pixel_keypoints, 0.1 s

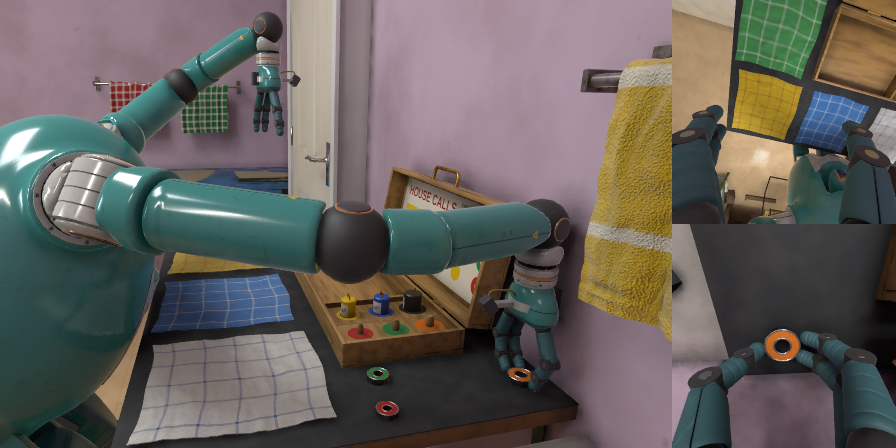R 289 226 719, -1 97 26, -26 -25 93, 36, tips 0 -30 146, 12 26 147, -12 21 147. L -166 -241 1170, -2 97 25, 45 23 -86, 126, tips 0 75 145, 12 -74 147, -12 -74 147. Base. Camera 413, 2 -97 -25

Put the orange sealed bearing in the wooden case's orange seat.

R693614502692730514676709491t500503500i500494500m500496500 L432281500 B500500500
